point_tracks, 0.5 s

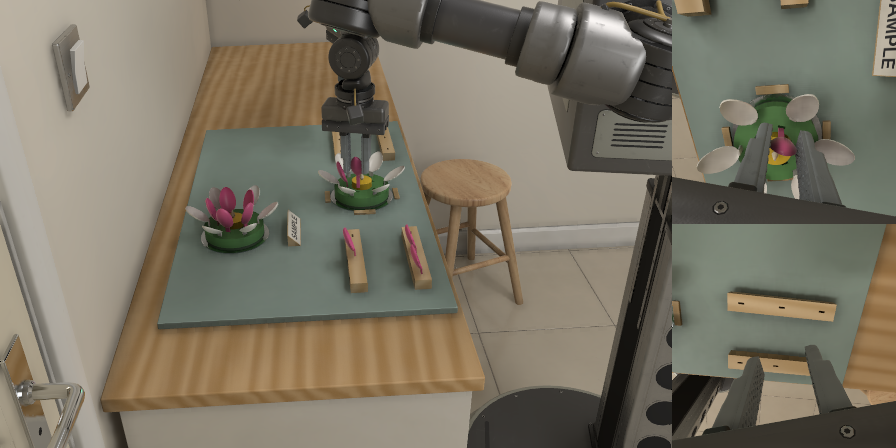R 24 -304 1508, 3 86 51, -38 -47 80, 38. L 37 -106 1306, 3 86 51, -97 -10 22, 23. Base. Camera 679, -3 -86 -51
0: (345.2, 21.1, 1.446)
1: (351.9, 82.7, 1.485)
2: (341.0, 74.2, 1.531)
10: (354.1, 102.1, 1.245)
11: (343.9, 163.7, 1.311)
12: (366.8, 165.5, 1.301)
base: (0.000, 0.000, 0.000)

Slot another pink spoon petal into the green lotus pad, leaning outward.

0: (345.1, 21.1, 1.447)
1: (351.9, 82.7, 1.485)
2: (341.0, 74.2, 1.532)
10: (355.2, 105.2, 1.251)
11: (344.8, 166.4, 1.316)
12: (366.2, 168.3, 1.308)
